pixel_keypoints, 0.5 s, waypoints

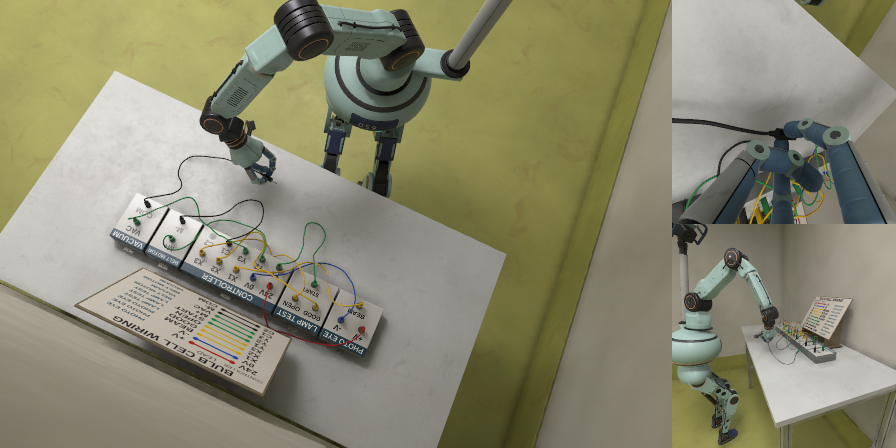R -198 -136 1571, 39 54 75, 75 29 -60, 17, tips 0 27 100, 11 2 142, -11 3 143. Base. Camera 1531, 11 -30 -95

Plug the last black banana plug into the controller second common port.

R407381491425424486428430490t500500500i486498492m514497492
